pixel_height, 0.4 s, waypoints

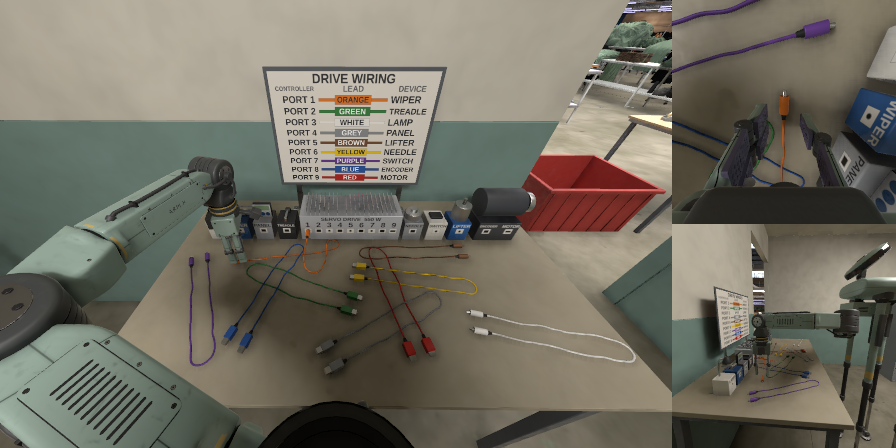R -279 494 471, -2 100 0, -20 0 98, 41. Base. Head 0 40. Camera 546, 0 64 77, 100 0 0

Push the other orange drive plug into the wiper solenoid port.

R240256025500503502482
